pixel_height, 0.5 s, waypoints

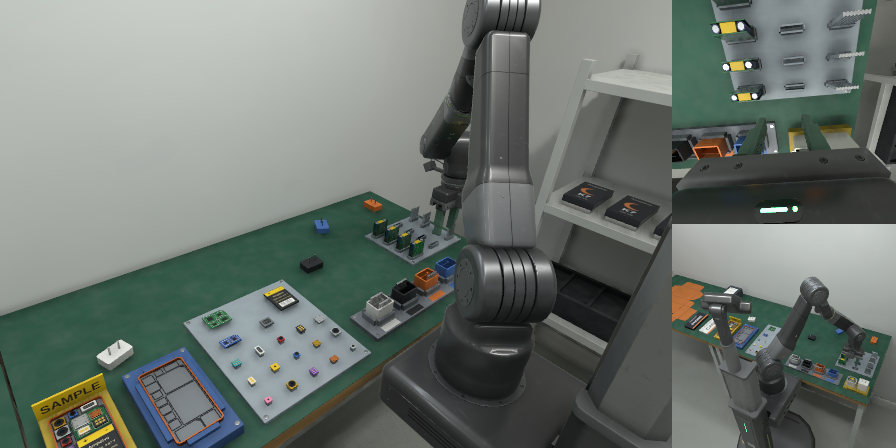R 325 548 1003, -1 100 0, 75 1 66, 49. Base. Camera 643, 3 48 87, 100 -6 0

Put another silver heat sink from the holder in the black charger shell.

R453217081501500500500
